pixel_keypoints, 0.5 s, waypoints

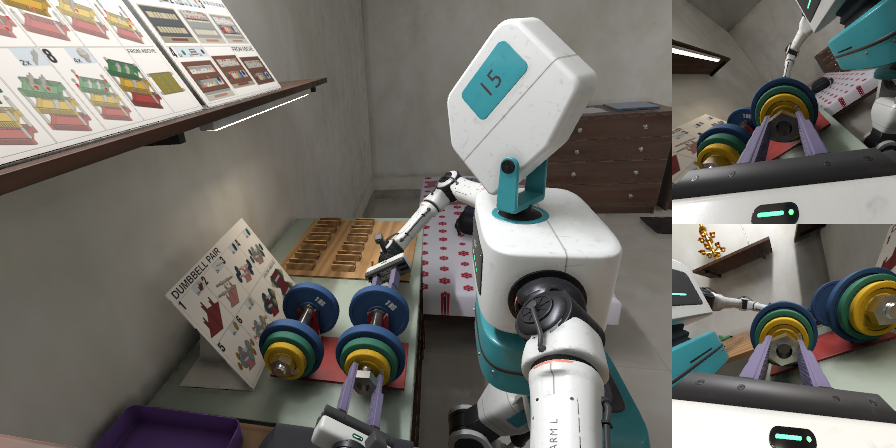R 121 195 1026, -23 41 -88, -80 43 41, 44. L 60 307 780, 22 -41 89, 90 43 -3, 44. Base. Camera 695, -10 -91 -40

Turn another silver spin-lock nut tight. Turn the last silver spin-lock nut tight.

R550573502557599499532616505 L518803498545740500512712498
